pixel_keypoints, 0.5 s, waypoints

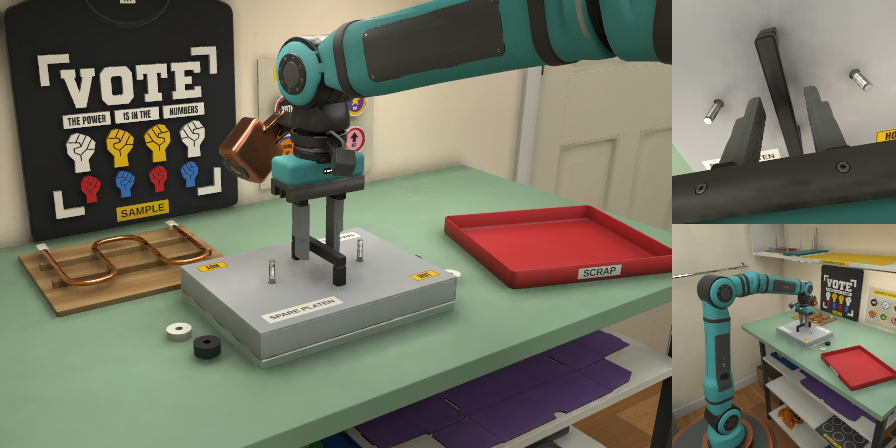R -24 28 955, -2 94 34, -83 17 -53, 36. Camera 432, 2 -94 -34

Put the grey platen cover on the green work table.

R482421507498547506462560507
